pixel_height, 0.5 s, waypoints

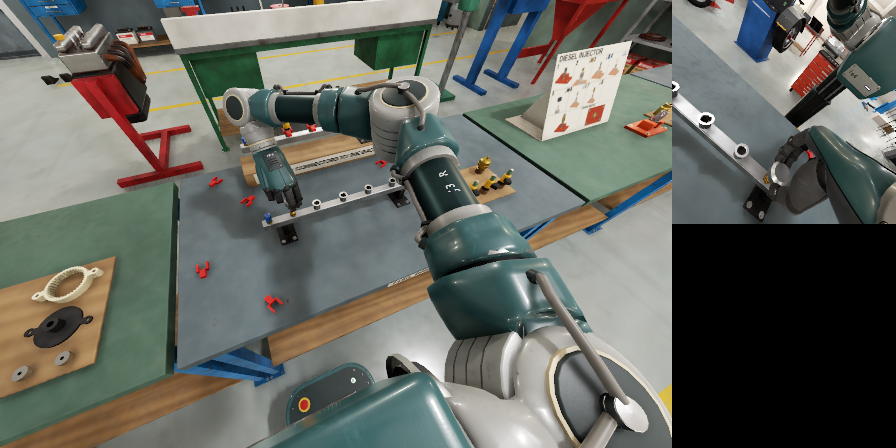R -116 424 389, 1 100 1, 50 0 -87, 26, tips 15 23 124, 24 64 126, 6 64 125, -10 43 56, -22 42 51. Base. Camera 552, 0 80 59, 100 0 0

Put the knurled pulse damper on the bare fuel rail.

R290202122501500498485t501520495i498489497m500492497r500500500l501499501 B500500500
